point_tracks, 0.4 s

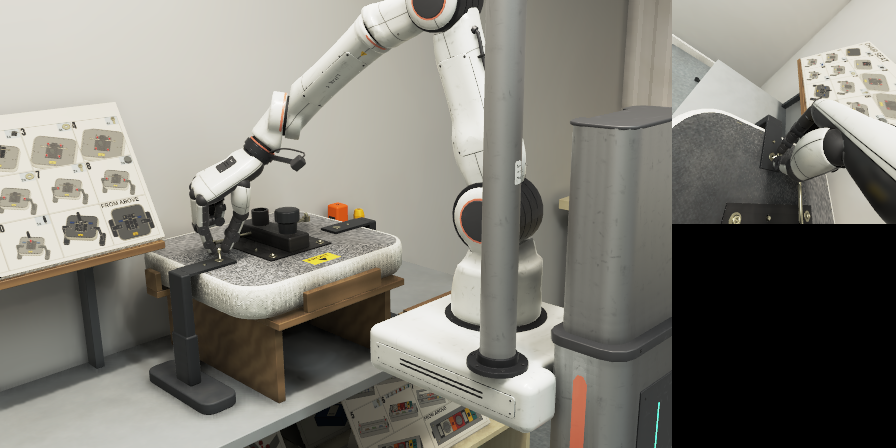R -234 42 1571, -9 90 43, -91 10 -40, 0, tips 22 53 177, 23 81 179, 9 63 94, -14 59 84, -31 58 76. Base. Camera 748, -3 -96 -27
0: (219.9, 188.8, 1.519)
1: (223.0, 243.3, 1.575)
2: (213.3, 244.4, 1.567)
3: (0.022, 0.053, 0.177)
4: (0.023, 0.081, 0.179)
5: (0.009, 0.063, 0.094)
6: (-0.014, 0.059, 0.084)
7: (-0.031, 0.058, 0.076)
base: (0.000, 0.000, 0.000)

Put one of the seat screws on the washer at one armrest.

0: (219.7, 189.8, 1.519)
1: (222.8, 244.3, 1.575)
2: (213.1, 245.4, 1.567)
3: (0.022, 0.059, 0.176)
4: (0.024, 0.076, 0.176)
5: (0.009, 0.062, 0.094)
6: (-0.015, 0.060, 0.084)
7: (-0.030, 0.058, 0.076)
